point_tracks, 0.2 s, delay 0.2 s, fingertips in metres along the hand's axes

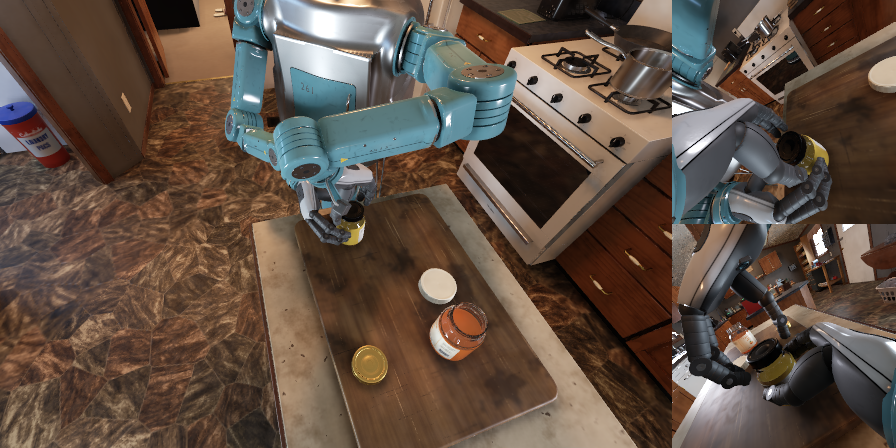R 28 -2 654, 88 46 10, -32 74 -59, 52, tips 15 14 124, 21 80 125, 4 81 125. L 31 -30 618, -2 62 79, -71 54 -45, 65, tips 15 -7 124, 21 -87 125, 4 -86 126. Camera 576, 2 -62 -79
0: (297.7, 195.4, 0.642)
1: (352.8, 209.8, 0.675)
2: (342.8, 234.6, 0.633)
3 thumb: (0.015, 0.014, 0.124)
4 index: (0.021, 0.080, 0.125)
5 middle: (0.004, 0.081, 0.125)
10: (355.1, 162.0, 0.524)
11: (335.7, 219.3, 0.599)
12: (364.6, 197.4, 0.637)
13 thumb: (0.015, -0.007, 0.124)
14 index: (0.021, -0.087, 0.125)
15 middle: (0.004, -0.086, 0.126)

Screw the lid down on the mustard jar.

0: (297.8, 195.4, 0.642)
1: (351.8, 212.3, 0.671)
2: (343.9, 231.9, 0.637)
3 thumb: (0.017, 0.051, 0.114)
4 index: (0.020, 0.055, 0.120)
5 middle: (0.004, 0.066, 0.122)
10: (355.2, 162.1, 0.525)
11: (350.8, 224.7, 0.592)
12: (350.8, 193.2, 0.645)
14 index: (0.021, -0.086, 0.126)
